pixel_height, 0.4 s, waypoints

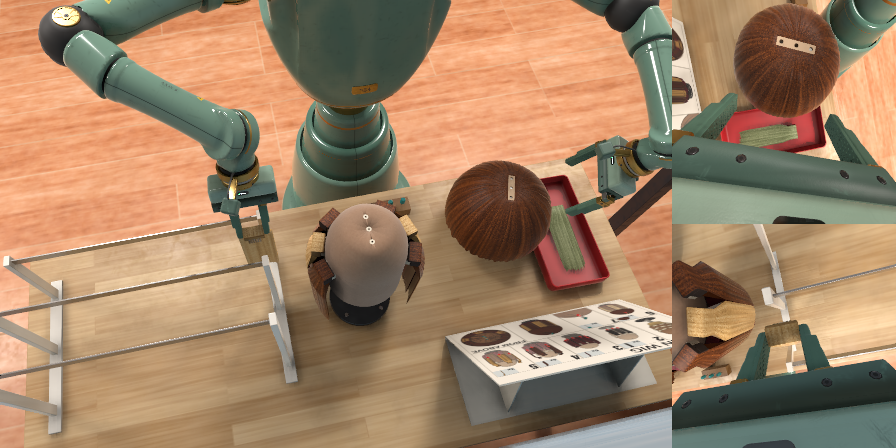R -148 893 419, 6 94 -33, -98 -1 -21, 37. L 493 969 553, -49 87 9, 18 0 98, 110. Base. Camera 1205, 0 90 43, 100 0 0

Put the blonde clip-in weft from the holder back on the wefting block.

R321186314500500500463 L572184236 B500500500
